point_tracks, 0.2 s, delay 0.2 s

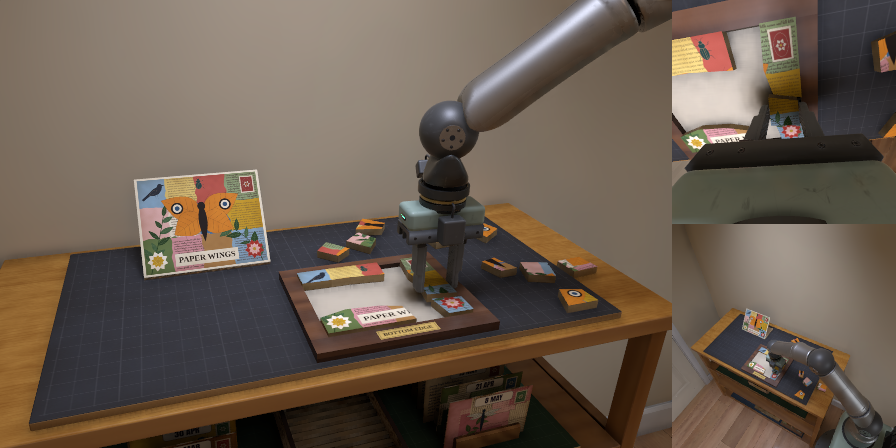R 146 83 829, -1 92 40, 97 -9 23, 42. Base. Camera 449, 1 -92 -40
0: (441.2, 203.1, 0.781)
1: (414.7, 281.7, 0.822)
2: (453.8, 277.0, 0.836)
base: (0.000, 0.000, 0.000)

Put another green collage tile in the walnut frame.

0: (445.5, 206.3, 0.783)
1: (419.8, 284.4, 0.824)
2: (456.8, 279.9, 0.837)
